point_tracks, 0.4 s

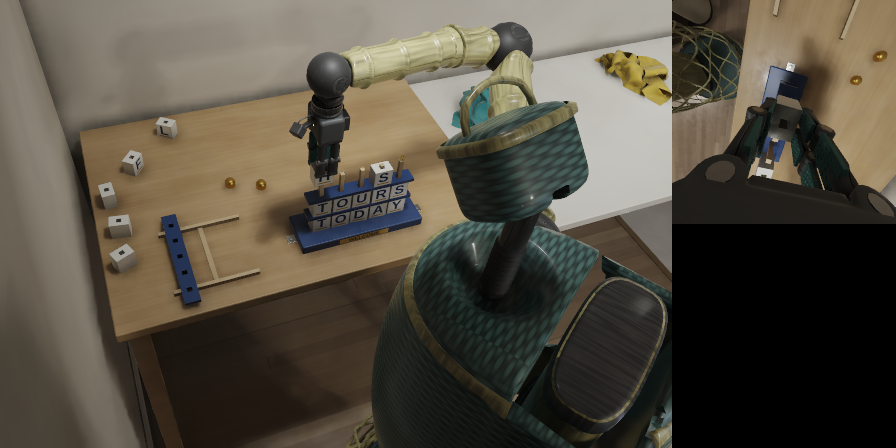R -29 -135 1382, -7 66 75, -35 -71 60, 31. Base. Camera 1178, 6 -66 -75
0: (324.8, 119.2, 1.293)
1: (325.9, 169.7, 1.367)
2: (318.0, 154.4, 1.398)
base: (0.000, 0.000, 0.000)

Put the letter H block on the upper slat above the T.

0: (324.2, 129.4, 1.313)
1: (324.4, 177.2, 1.390)
2: (318.1, 164.8, 1.415)
